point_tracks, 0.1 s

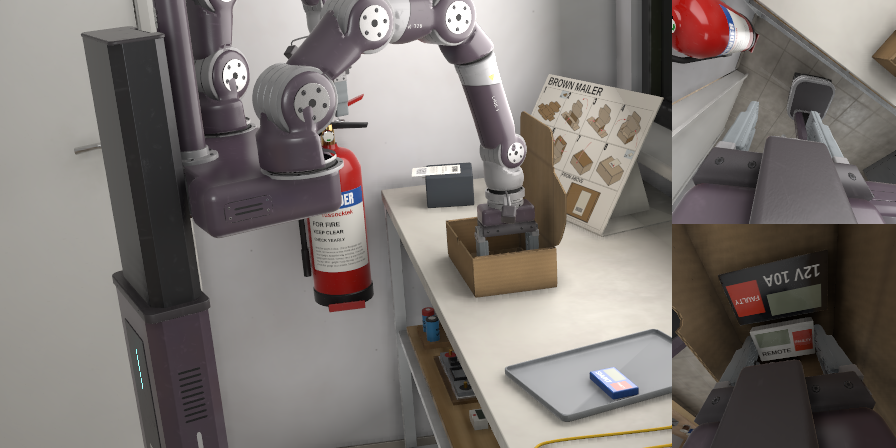R 315 81 1785, 9 95 30, 99 -12 6, 79. L -6 -248 2077, 10 95 30, 43 23 -87, 70. Base. Camera 676, -10 -95 -30
0: (504.5, 204.9, 1.749)
1: (480.6, 270.7, 1.782)
2: (533.7, 264.3, 1.788)
10: (326.3, 50.4, 2.040)
11: (341.4, 109.6, 2.038)
12: (323.5, 104.1, 2.116)
base: (0.000, 0.000, 0.000)

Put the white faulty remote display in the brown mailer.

0: (504.1, 209.6, 1.751)
1: (482.1, 275.1, 1.785)
2: (532.0, 268.9, 1.790)
10: (326.1, 50.5, 2.041)
11: (341.3, 109.6, 2.038)
12: (323.4, 104.2, 2.116)
